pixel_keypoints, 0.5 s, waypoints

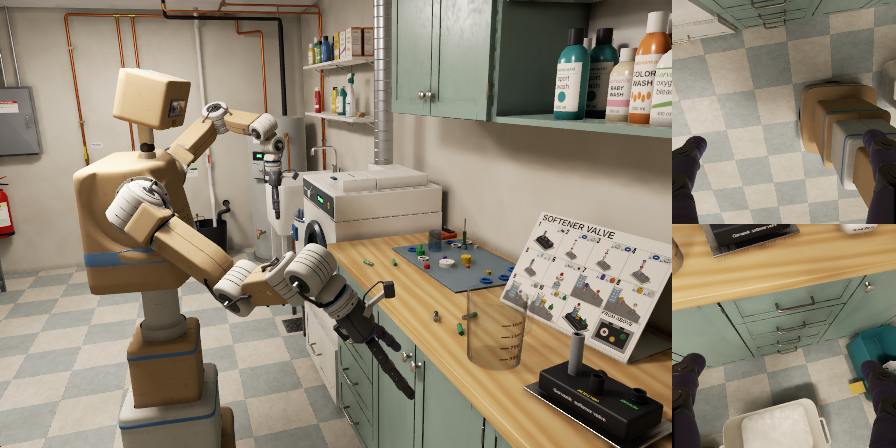R 112 247 872, 65 73 21, 3 26 -97, 126, tips 0 -74 146, 0 74 147. L -215 -47 1805, 2 97 26, 19 25 -95, 126, tips 0 75 146, 0 -74 147. Base. Camera 642, -2 -97 -26

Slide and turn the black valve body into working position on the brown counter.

R519639500t500500500i500500500 L438430500441486500438472500 B583500513
